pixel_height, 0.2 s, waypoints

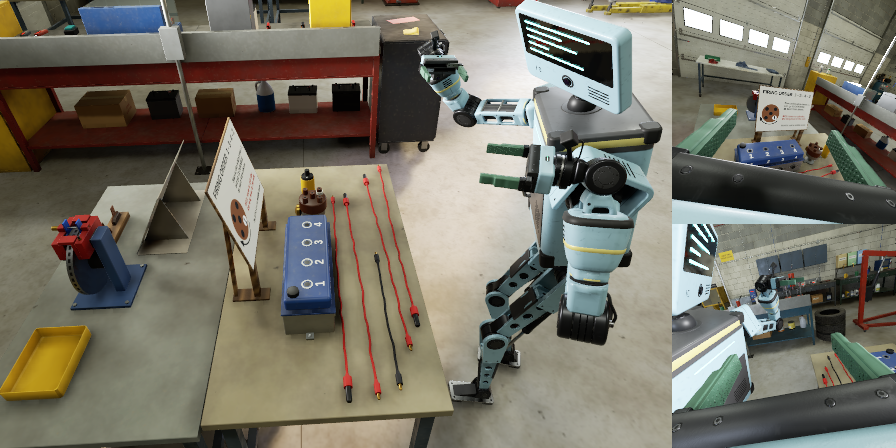R 342 517 1335, 9 7 -99, -99 -4 -10, 110. L 314 481 773, -93 7 37, 37 -3 93, 110. Base. Camera 1083, -1 64 77, 100 1 0

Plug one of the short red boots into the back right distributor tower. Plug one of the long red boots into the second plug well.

R446077568500500500500 L488162602 B553503534
